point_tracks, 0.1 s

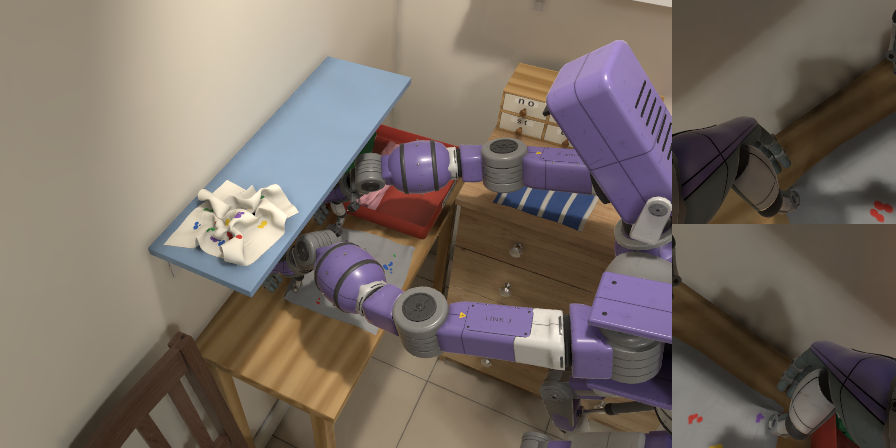R -17 -6 1553, 4 68 73, -89 -31 33, 31, tips 15 24 125, 21 70 125, 4 70 126, -13 70 122. L -115 138 1427, 4 68 73, 89 31 -34, 31, tips 15 -24 124, 21 -69 125, 4 -70 125, -12 -70 122. Base. Camera 1168, -4 -68 -73
0: (326.0, 186.2, 1.465)
1: (337.3, 224.0, 1.545)
2: (319.4, 217.6, 1.561)
3: (0.015, 0.024, 0.125)
4: (0.021, 0.070, 0.125)
5: (0.004, 0.070, 0.126)
6: (-0.013, 0.070, 0.122)
10: (279.5, 249.2, 1.339)
11: (294.7, 286.7, 1.418)
12: (275.8, 279.1, 1.436)
13: (0.015, -0.024, 0.124)
14: (0.021, -0.069, 0.125)
15: (0.004, -0.070, 0.125)
16: (-0.012, -0.070, 0.122)
base: (0.000, 0.000, 0.000)

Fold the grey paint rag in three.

0: (326.1, 188.7, 1.468)
1: (337.5, 226.2, 1.548)
2: (319.4, 219.9, 1.564)
6: (-0.013, 0.071, 0.122)
10: (281.1, 252.0, 1.341)
11: (296.2, 289.2, 1.421)
12: (277.3, 281.7, 1.438)
13: (0.015, -0.024, 0.125)
16: (-0.012, -0.071, 0.122)
